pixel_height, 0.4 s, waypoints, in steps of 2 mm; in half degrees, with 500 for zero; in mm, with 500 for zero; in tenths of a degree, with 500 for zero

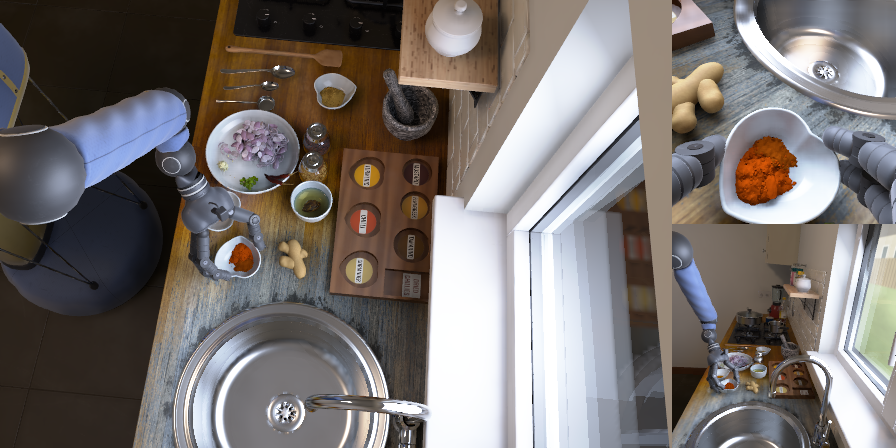R -186 1269 388, 39 73 -56, -74 -11 -66, 85, tips 0 -58 176, 15 42 177, -15 56 178. Base. Camera 2214, 2 94 35, 100 -2 0

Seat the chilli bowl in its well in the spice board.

R242248495500482499485t500510500i500499500m500485499
